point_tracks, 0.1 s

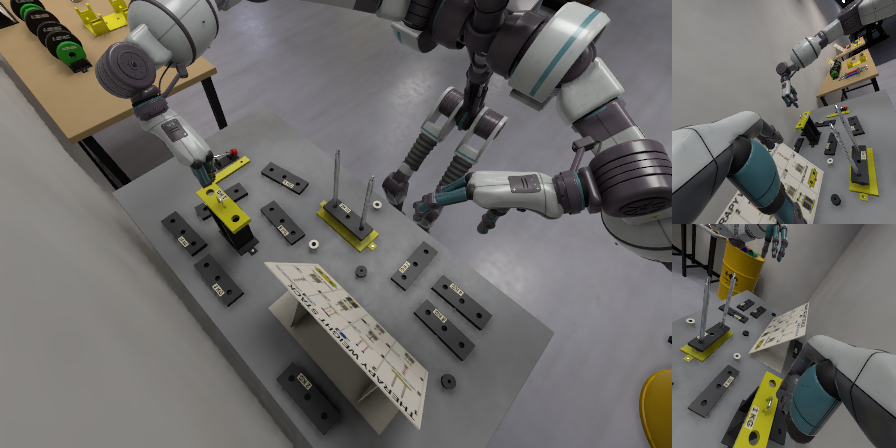R -308 -112 737, -3 50 86, 67 65 -36, 0, tips 30 55 100, 26 59 154, 8 54 93. L 226 -12 588, -33 44 84, 94 26 24, 119, tips 21 14 152, 30 -130 154, 6 -130 154. Base. Camera 881, 3 -50 -87
0: (186.9, 139.3, 0.633)
1: (204.3, 173.7, 0.740)
2: (208.7, 178.7, 0.733)
3: (0.030, 0.055, 0.100)
4: (0.026, 0.059, 0.154)
5: (0.008, 0.054, 0.093)
10: (502.0, 182.7, 0.488)
11: (482.7, 226.1, 0.605)
12: (421.2, 207.1, 0.572)
13: (0.021, 0.014, 0.152)
14: (0.030, -0.130, 0.154)
15: (0.006, -0.130, 0.154)
base: (0.000, 0.000, 0.000)

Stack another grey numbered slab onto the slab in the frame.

0: (165.0, 144.5, 0.653)
1: (185.2, 177.1, 0.761)
2: (187.6, 182.8, 0.752)
10: (501.9, 182.7, 0.487)
11: (482.6, 226.2, 0.604)
12: (421.1, 207.2, 0.572)
